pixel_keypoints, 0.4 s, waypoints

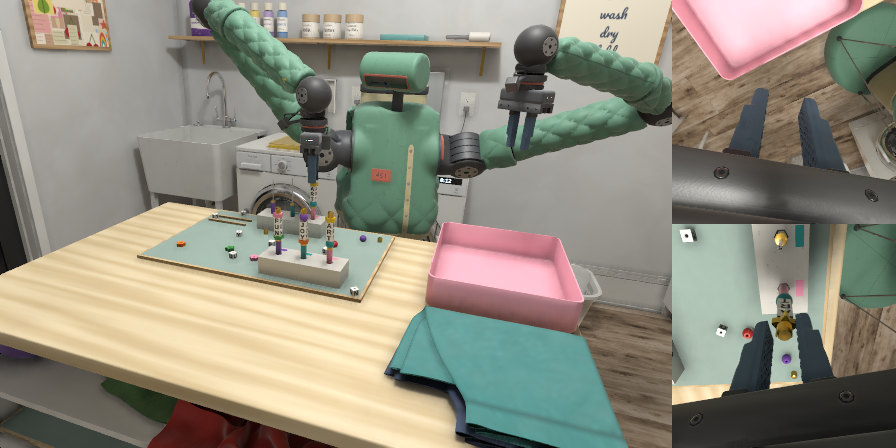R -60 -123 1129, -3 93 37, 14 -36 92, 21. L 425 -189 1003, -3 93 36, -52 -33 79, 27. Camera 1322, 3 -93 -36

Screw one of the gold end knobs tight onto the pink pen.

R478360500478433497476425503 L689298500
